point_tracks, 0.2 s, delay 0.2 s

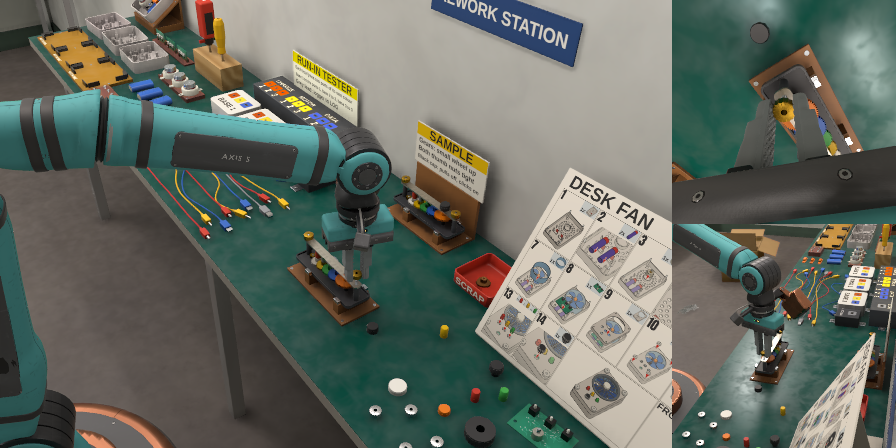R 36 83 1129, 0 80 60, -96 17 -22, 17. Camera 1639, 0 -80 -60
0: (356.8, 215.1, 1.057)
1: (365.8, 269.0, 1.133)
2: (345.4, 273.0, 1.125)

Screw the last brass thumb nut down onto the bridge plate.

0: (357.1, 215.3, 1.057)
1: (357.2, 267.4, 1.137)
2: (354.6, 274.9, 1.121)
